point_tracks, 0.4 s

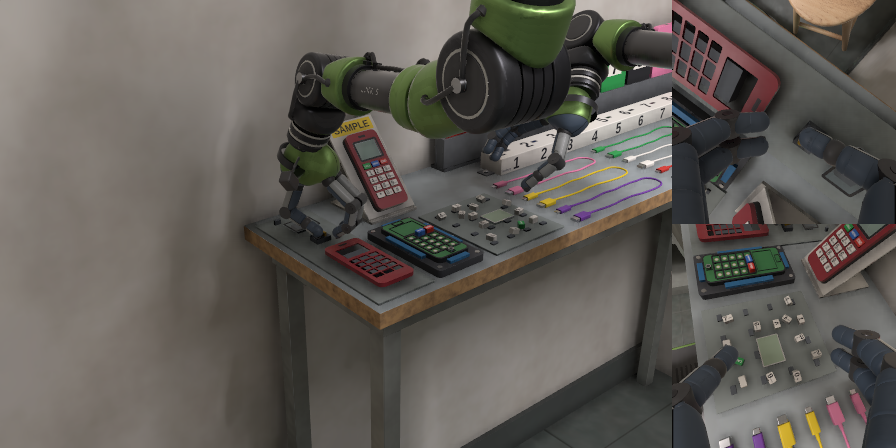R 274 -92 1242, -68 71 17, -37 -54 76, 85, tips 0 -51 146, 12 50 146, -12 50 146. L -7 17 1184, 28 91 29, -86 10 51, 24, tips 0 21 130, 12 -20 131, -12 -20 131. Base. Camera 534, -3 -90 -42
0: (567.4, 107.6, 1.222)
1: (529.5, 180.8, 1.202)
2: (493.5, 148.3, 1.282)
3: (0.000, -0.051, 0.146)
4: (0.012, 0.050, 0.146)
5: (-0.012, 0.050, 0.146)
10: (306.7, 158.8, 1.149)
11: (317.5, 235.9, 1.195)
12: (342.7, 233.2, 1.173)
13: (0.000, 0.021, 0.130)
14: (0.012, -0.020, 0.131)
15: (-0.012, -0.020, 0.131)
base: (0.000, 0.000, 0.000)

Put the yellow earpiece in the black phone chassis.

0: (567.3, 107.6, 1.222)
1: (529.5, 180.8, 1.202)
2: (493.4, 148.3, 1.282)
3: (0.000, -0.052, 0.146)
4: (0.012, 0.051, 0.147)
5: (-0.012, 0.051, 0.147)
10: (309.3, 156.9, 1.153)
11: (319.9, 233.8, 1.199)
12: (344.9, 231.2, 1.177)
